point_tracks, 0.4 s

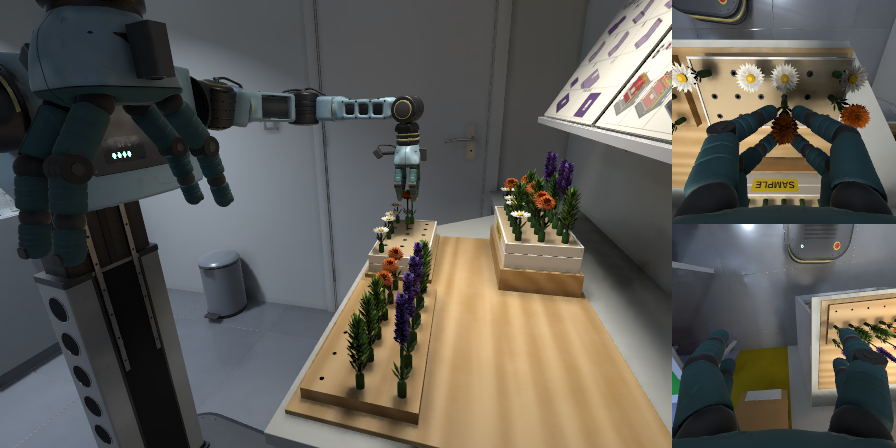R -148 -10 270, 6 95 31, 42 -31 85, 112, tips 19 -66 131, 19 66 131, -19 66 131, -19 -66 131. L 194 -79 943, 7 95 31, 33 -32 89, 14, tips 18 15 130, 19 -15 131, -19 -15 131, -19 15 131. Base. Camera 413, -6 -95 -32
0: (101.7, 37.2, 0.232)
1: (48.9, 240.1, 0.213)
2: (206.2, 190.4, 0.326)
3: (0.019, -0.066, 0.131)
4: (0.019, 0.066, 0.131)
5: (-0.019, 0.066, 0.131)
6: (-0.019, -0.066, 0.131)
10: (406.7, 148.7, 0.905)
11: (407.6, 192.2, 0.958)
12: (405.7, 195.2, 0.928)
13: (0.018, 0.015, 0.130)
14: (0.019, -0.015, 0.131)
15: (-0.019, -0.015, 0.131)
16: (-0.019, 0.015, 0.131)
base: (0.000, 0.000, 0.000)

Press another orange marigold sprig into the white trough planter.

0: (101.9, 37.2, 0.232)
1: (49.3, 240.1, 0.214)
2: (206.4, 190.3, 0.326)
10: (406.7, 154.8, 0.910)
11: (407.3, 198.4, 0.957)
12: (406.2, 200.3, 0.939)
13: (0.018, 0.012, 0.129)
14: (0.019, -0.007, 0.128)
15: (-0.019, -0.008, 0.129)
16: (-0.019, 0.009, 0.129)
